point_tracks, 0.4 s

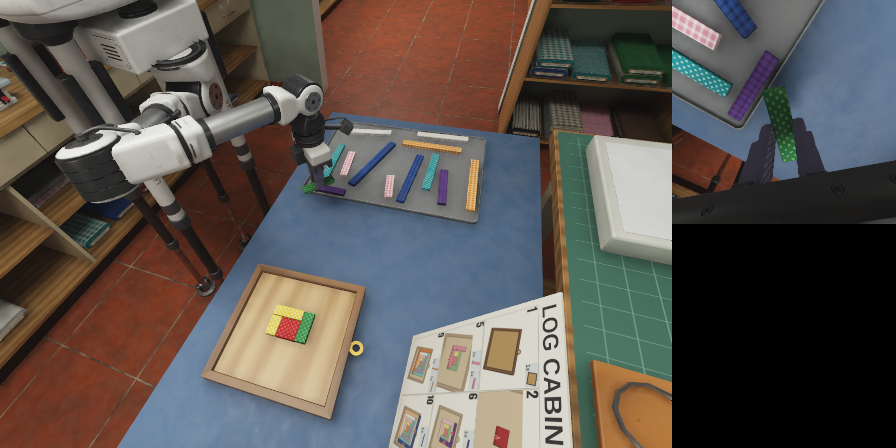R -46 -107 810, 8 63 77, 46 66 -59, 20. Base. Camera 638, -9 -64 -77
0: (309.1, 138.8, 0.717)
1: (312.8, 174.7, 0.821)
2: (319.8, 184.2, 0.798)
base: (0.000, 0.000, 0.000)

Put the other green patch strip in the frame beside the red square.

0: (298.0, 169.6, 0.654)
1: (306.1, 207.0, 0.752)
2: (308.0, 213.2, 0.739)
